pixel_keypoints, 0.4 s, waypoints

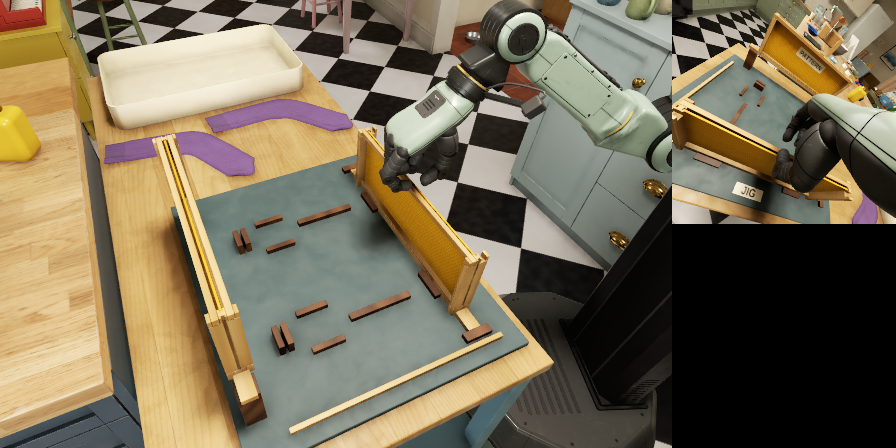R 128 -62 741, 0 68 73, -95 23 -21, 6, tips 22 38 129, 24 74 131, 8 53 89, -14 48 79. Base. Camera 658, 1 -69 -73

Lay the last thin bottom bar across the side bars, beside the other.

R588344491583435492571439493t500500500i500500499m500500500r500500500 B500500500
